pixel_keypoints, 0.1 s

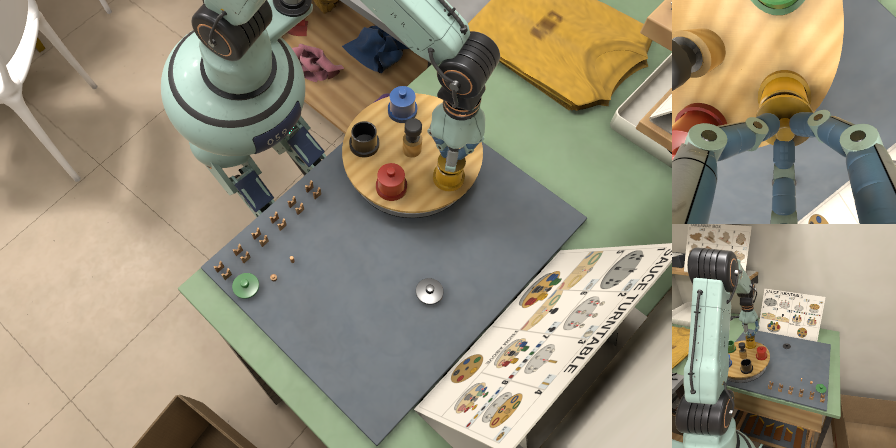R 214 -126 1189, 6 44 89, 74 58 -34, 11, tips 0 -13 146, 12 7 146, -12 7 146. Base. Camera 1171, -7 -44 -89

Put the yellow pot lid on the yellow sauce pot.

R621345506610396504619406507t500506497i491494495m507496496
